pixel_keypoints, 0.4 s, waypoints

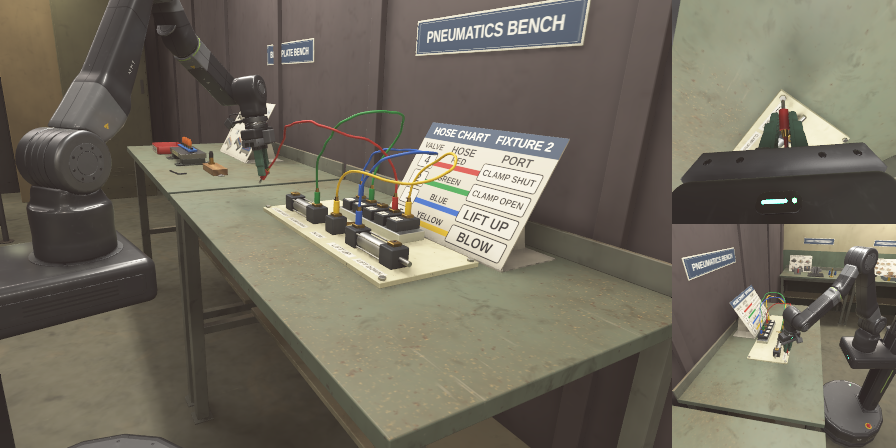R -206 -151 1321, 12 96 23, 32 -26 91, 14. Base. Camera 356, 3 -96 -29

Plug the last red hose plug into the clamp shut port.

R424360497447415491450414482 B500500500
